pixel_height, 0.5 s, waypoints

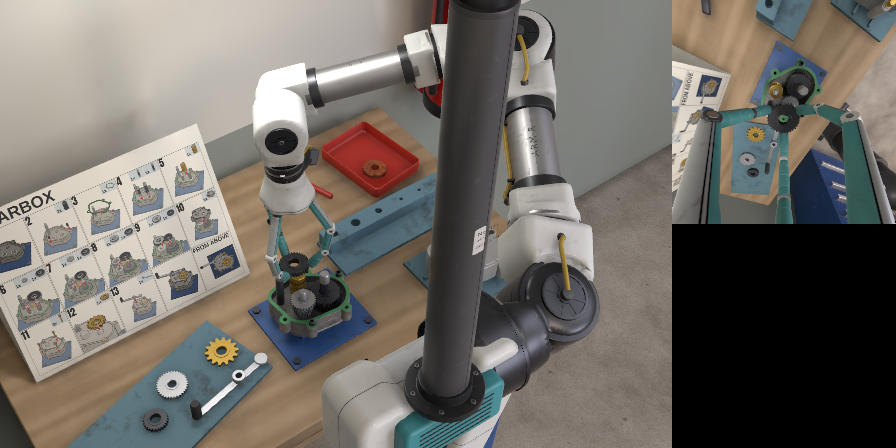R -59 1176 991, 5 100 -4, 55 -6 -84, 43, tips 0 -28 199, 24 13 199, -24 14 199. Base. Camera 1342, 1 74 68, 100 -1 0

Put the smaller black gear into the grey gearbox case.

R324265141504481506485t500507498i493496498m507495498 B500500500
